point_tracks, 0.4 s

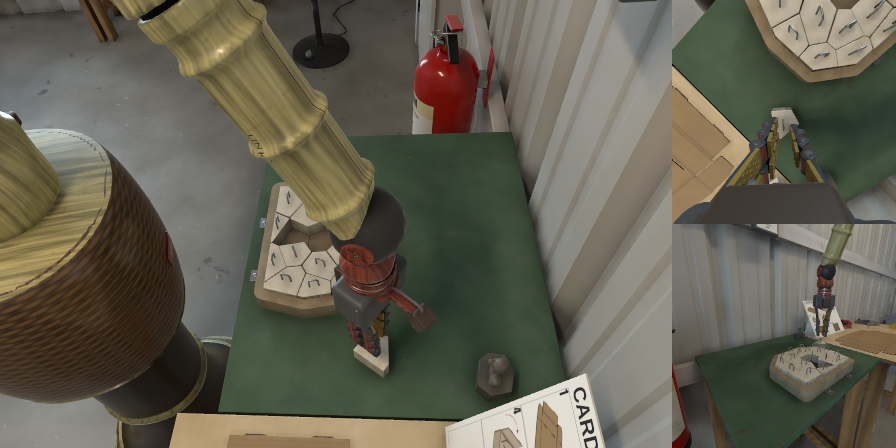R 56 164 746, 9 59 80, 65 -64 40, 18. Base. Camera 780, -9 -60 -80
0: (370.1, 294.9, 0.649)
1: (364.4, 342.5, 0.738)
2: (380.3, 323.8, 0.754)
base: (0.000, 0.000, 0.000)

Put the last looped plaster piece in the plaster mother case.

0: (370.4, 298.6, 0.653)
1: (365.9, 346.4, 0.740)
2: (380.9, 327.1, 0.756)
